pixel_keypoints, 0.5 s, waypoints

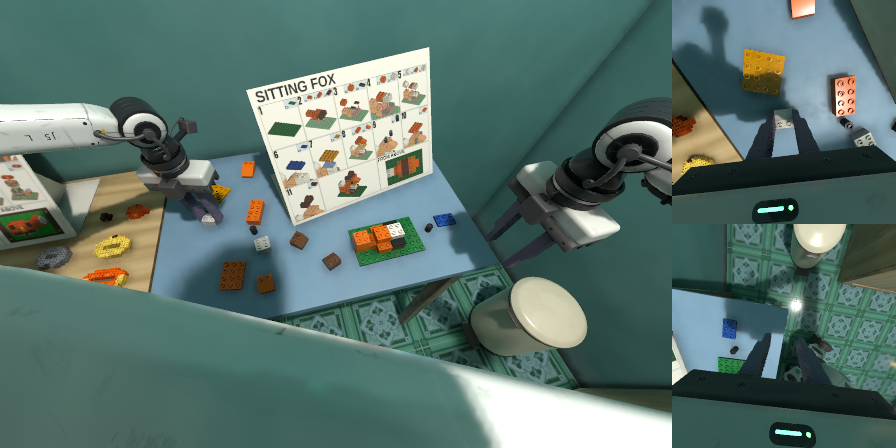R 322 48 477, 0 55 84, 25 81 -53, 47. L -309 -19 604, 0 54 84, 100 5 -3, 30. Head 12 57. Camera 514, 0 -54 -84

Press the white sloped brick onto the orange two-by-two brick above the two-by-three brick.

L378438402404494417396489421
